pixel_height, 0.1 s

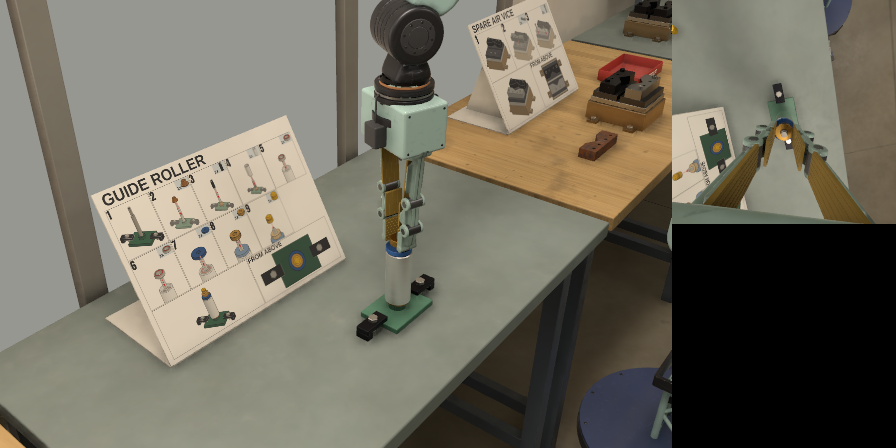R 97 649 1051, 0 100 0, 51 0 -86, 30. Camera 816, -1 52 86, 100 1 0

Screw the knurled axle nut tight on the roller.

R399230167500499500470
